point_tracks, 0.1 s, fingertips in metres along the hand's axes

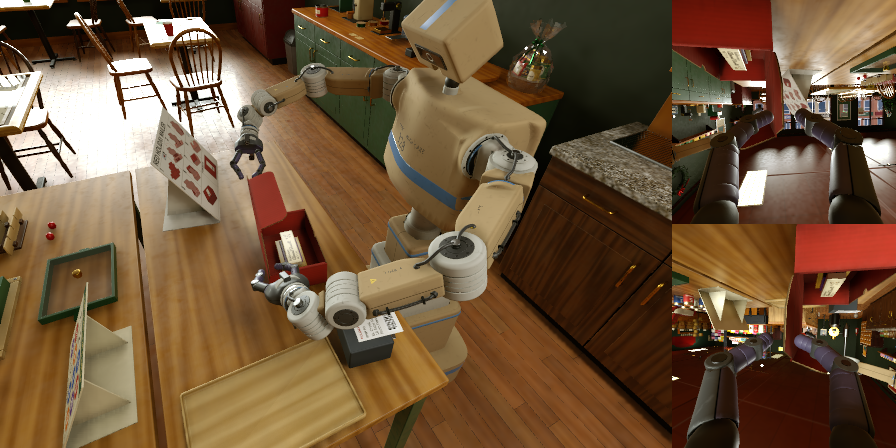R -282 -157 1120, 7 91 -41, 100 -4 8, 24, tips 0 -21 146, 0 20 146. L -154 110 822, -47 -23 85, -86 32 -39, 24, tips 0 21 146, 0 -20 147. Base. Camera 825, 2 -75 -66
0: (248.0, 143.5, 1.170)
1: (239.9, 174.2, 1.118)
2: (253.8, 173.8, 1.122)
3 thumb: (0.000, -0.021, 0.146)
4 index: (0.000, 0.020, 0.146)
10: (287.9, 289.4, 0.720)
11: (260.8, 273.2, 0.813)
12: (278.3, 266.2, 0.831)
13 thumb: (0.000, 0.021, 0.146)
14 index: (0.000, -0.020, 0.147)
base: (0.000, 0.000, 0.000)

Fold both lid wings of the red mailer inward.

0: (247.6, 146.4, 1.157)
1: (239.9, 177.6, 1.105)
2: (254.0, 177.1, 1.109)
3 thumb: (0.000, -0.021, 0.147)
4 index: (0.000, 0.021, 0.147)
10: (284.7, 283.7, 0.731)
11: (258.7, 268.1, 0.825)
12: (276.1, 261.4, 0.842)
14 index: (0.000, -0.021, 0.147)
